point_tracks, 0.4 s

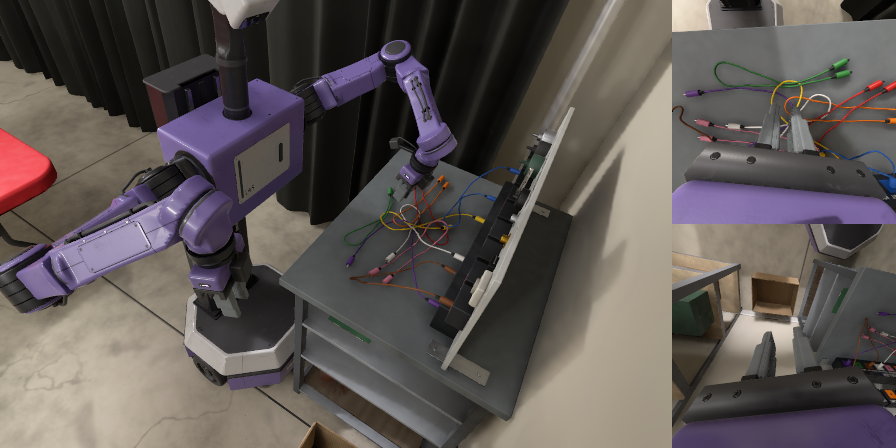R -171 131 691, 7 71 70, 20 -69 69, 27. L 183 -83 1140, -28 54 79, 71 -44 55, 16. Base. Camera 1674, 8 -69 -72
0: (214.7, 253.3, 0.608)
1: (228.9, 312.0, 0.675)
2: (239.1, 289.1, 0.707)
10: (419.4, 165.1, 1.045)
11: (404.5, 190.7, 1.150)
12: (396.5, 195.8, 1.130)
base: (0.000, 0.000, 0.000)

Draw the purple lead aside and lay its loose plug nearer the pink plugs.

0: (214.6, 253.4, 0.608)
1: (228.8, 312.1, 0.675)
2: (239.0, 289.2, 0.707)
10: (420.0, 175.0, 1.100)
11: (404.5, 195.0, 1.210)
12: (396.3, 199.8, 1.192)
